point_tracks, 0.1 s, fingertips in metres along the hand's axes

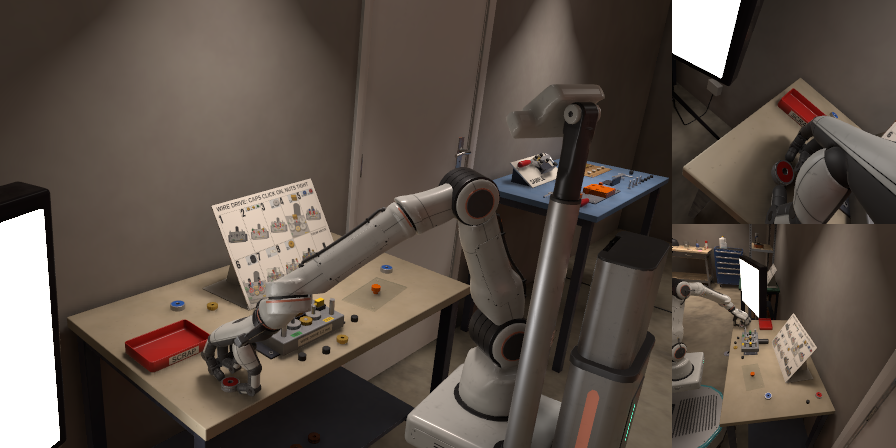R -228 356 1322, -6 94 33, -80 -25 55, 28, tips 23 32 155, 24 100 156, 9 62 105, -14 57 94, -30 56 85. Base. Camera 794, 6 -94 -34
0: (231.0, 337.6, 1.282)
1: (238.6, 390.0, 1.309)
2: (223.2, 381.5, 1.335)
3 thumb: (0.023, 0.032, 0.155)
4 index: (0.024, 0.100, 0.156)
5 middle: (0.009, 0.062, 0.105)
6 ring: (-0.014, 0.057, 0.094)
7 little: (-0.030, 0.056, 0.085)
base: (0.000, 0.000, 0.000)

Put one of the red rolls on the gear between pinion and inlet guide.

0: (231.1, 338.4, 1.283)
1: (238.6, 390.8, 1.310)
2: (223.2, 382.2, 1.336)
3 thumb: (0.024, 0.032, 0.155)
4 index: (0.024, 0.101, 0.156)
5 middle: (0.009, 0.063, 0.105)
7 little: (-0.031, 0.056, 0.084)
